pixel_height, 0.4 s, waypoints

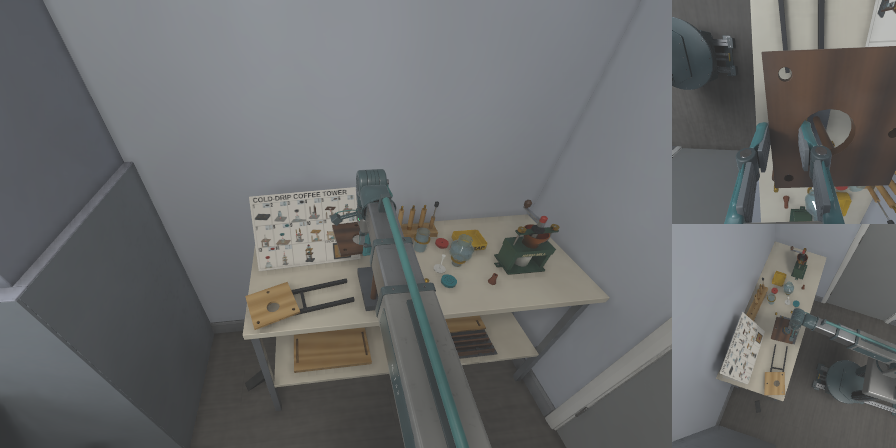R 90 641 663, 0 100 -1, -20 1 98, 29. Camera 921, 0 64 77, 100 0 0

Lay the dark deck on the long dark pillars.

R393248264501507499492
